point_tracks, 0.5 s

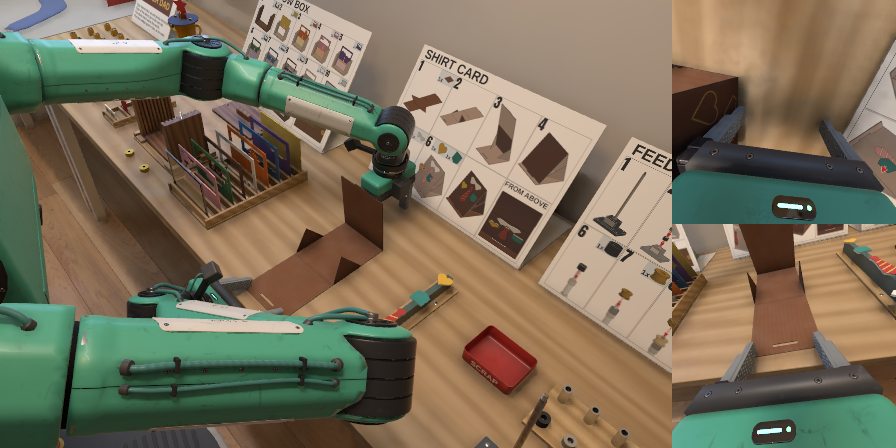R -135 133 934, 66 -5 75, 66 52 -54, 85. L 102 -18 1100, -1 73 68, 74 -45 50, 110. Base. Camera 751, 1 -73 -68
0: (201.9, 309.0, 0.844)
1: (242.4, 280.4, 0.963)
2: (276.6, 315.3, 0.906)
10: (388.3, 168.6, 1.018)
11: (404.4, 201.1, 1.132)
12: (361.4, 228.5, 1.067)
base: (0.000, 0.000, 0.000)

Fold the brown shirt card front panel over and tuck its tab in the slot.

0: (204.3, 312.1, 0.850)
1: (243.5, 285.3, 0.970)
2: (277.6, 320.1, 0.913)
10: (385.7, 150.9, 0.979)
11: (402.8, 186.3, 1.093)
12: (358.0, 214.0, 1.028)
